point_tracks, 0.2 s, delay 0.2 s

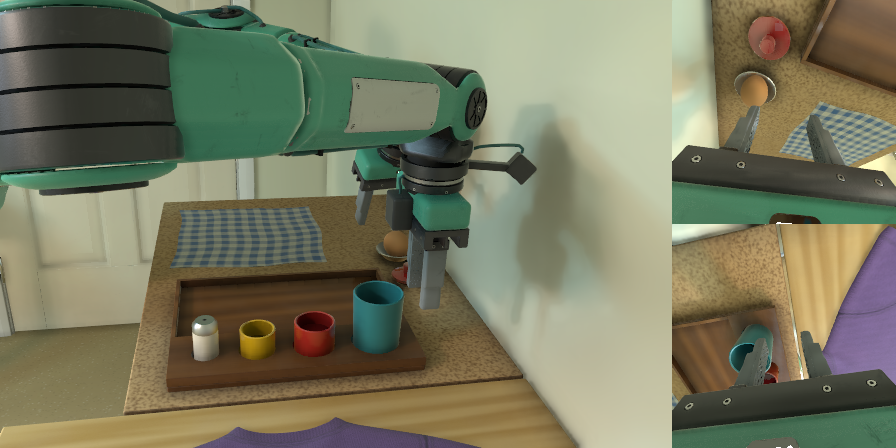R 98 71 706, -2 92 39, 18 39 -90, 39. L 70 -17 974, -15 70 70, -94 11 -31, 56. Base. Camera 462, 3 -92 -39
0: (431.2, 185.0, 0.658)
1: (414.5, 273.7, 0.732)
2: (430.4, 299.1, 0.679)
10: (397.4, 152.1, 0.890)
11: (357.3, 214.8, 0.962)
12: (402.5, 209.6, 0.986)
base: (0.000, 0.000, 0.000)

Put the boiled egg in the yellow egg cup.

0: (431.0, 185.0, 0.659)
1: (414.3, 273.8, 0.732)
2: (430.3, 299.1, 0.679)
10: (413.5, 162.8, 0.928)
11: (373.5, 218.0, 1.008)
12: (420.2, 215.9, 1.025)
